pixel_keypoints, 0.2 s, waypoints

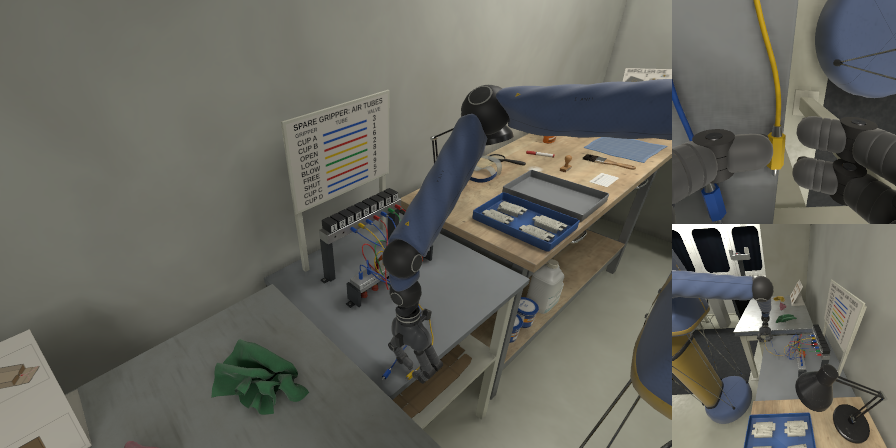R 214 396 1059, 17 89 43, 64 23 -74, 14, tips 0 -19 158, 15 18 160, -15 17 160. Base. Camera 941, -7 -84 -54

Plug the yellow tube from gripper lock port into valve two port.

R572670507572715504580723510t500500500i500500500m500500500 B500500500
